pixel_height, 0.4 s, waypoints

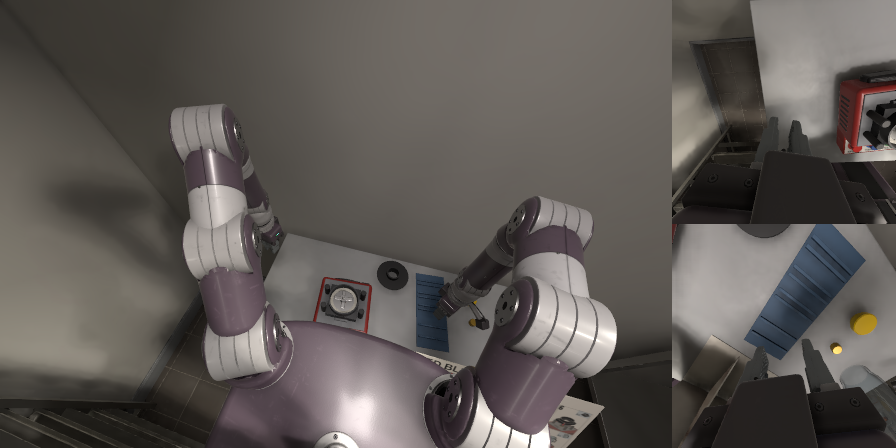R 348 827 260, 0 100 0, 81 0 58, 48. L -209 714 429, 0 100 0, 87 0 -50, 17. Base. Camera 965, 0 81 59, 100 0 0

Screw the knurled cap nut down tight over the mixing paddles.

R477317071500546499500 L271246252 B500500500
